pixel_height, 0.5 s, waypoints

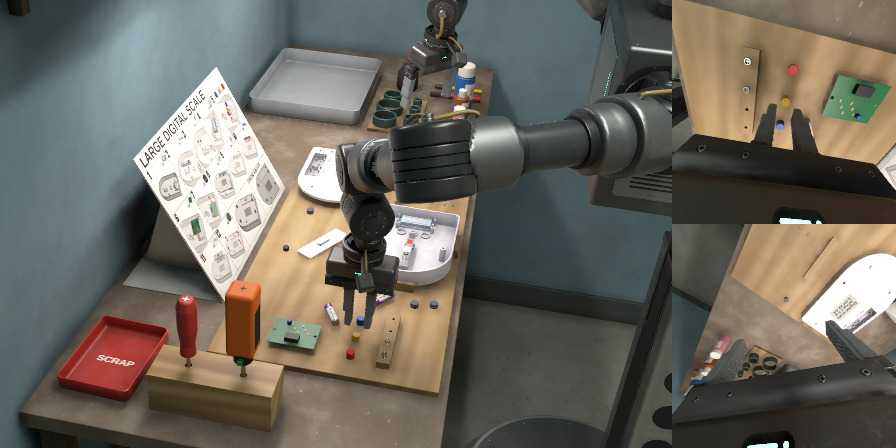R 232 737 1702, -9 99 11, -79 0 -61, 110. L 81 883 1113, 0 100 0, -97 0 23, 22. Base. Camera 936, 3 53 85, 100 -5 0

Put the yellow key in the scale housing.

R425095199 L356330030500500500500 B500500500
